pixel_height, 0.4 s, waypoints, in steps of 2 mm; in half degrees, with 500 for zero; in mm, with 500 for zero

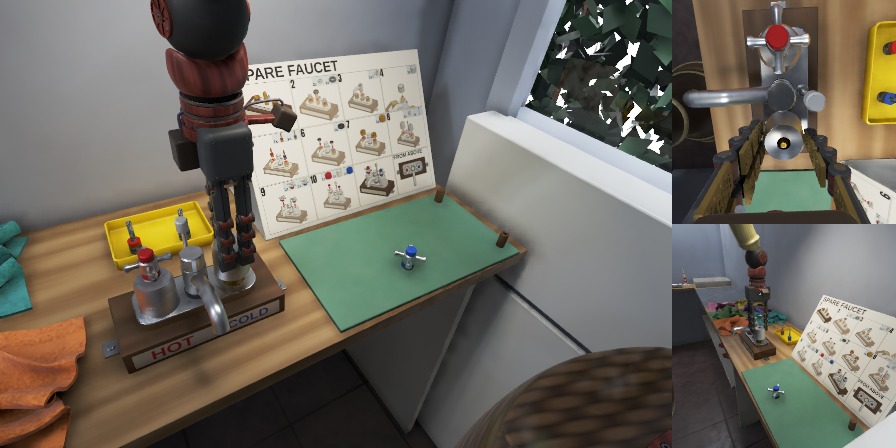R -114 364 406, 0 100 0, -53 0 85, 47. Camera 1350, 5 62 78, 100 -9 0

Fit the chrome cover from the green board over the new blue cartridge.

R229251483500500500495
